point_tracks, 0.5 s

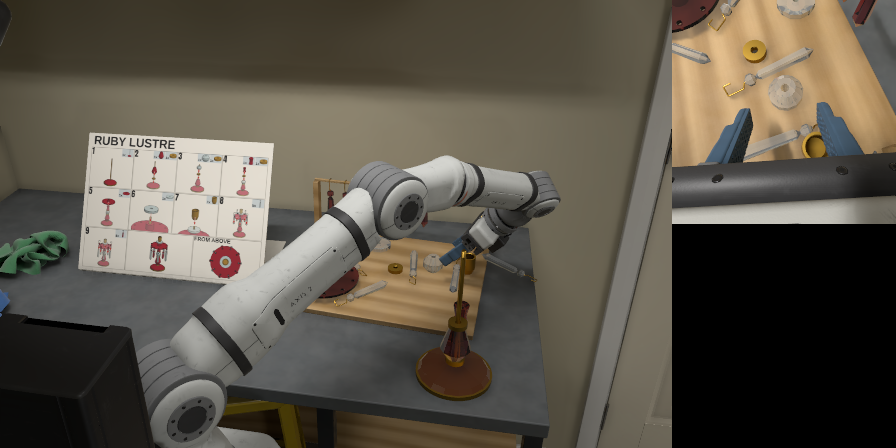R 240 56 1356, -56 49 67, 51 -43 74, 60. Camera 1607, -2 -87 -49
0: (494.2, 221.3, 1.276)
1: (444.7, 259.6, 1.326)
2: (459.5, 241.3, 1.386)

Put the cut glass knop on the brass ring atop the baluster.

0: (484.5, 226.9, 1.294)
1: (436.0, 264.4, 1.345)
2: (451.0, 246.2, 1.405)
